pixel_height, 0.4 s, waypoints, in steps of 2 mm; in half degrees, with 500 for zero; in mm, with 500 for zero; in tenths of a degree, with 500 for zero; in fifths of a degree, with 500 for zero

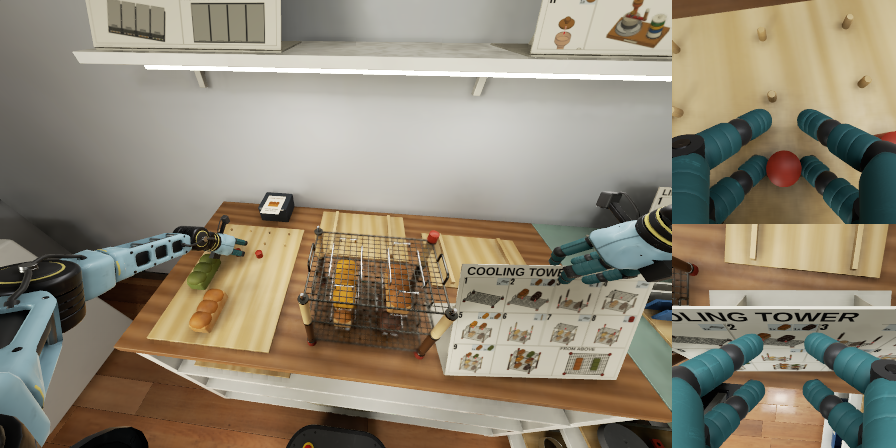R 447 355 244, 1 97 24, 100 0 -1, 26, tips 18 -21 131, 19 21 131, -19 21 131, -19 -22 131. L -357 630 531, 16 82 55, 96 0 -28, 16, tips 19 16 131, 19 -16 131, -19 -18 131, -19 18 131. Base. Head 6 44. Camera 1518, 0 70 72, 100 0 0

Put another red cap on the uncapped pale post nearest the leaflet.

R572269581t500500500i500500500m500500500r500500500 L231232481500500500501t500501500i500499500m500503499r500497499 B500500500 E500500
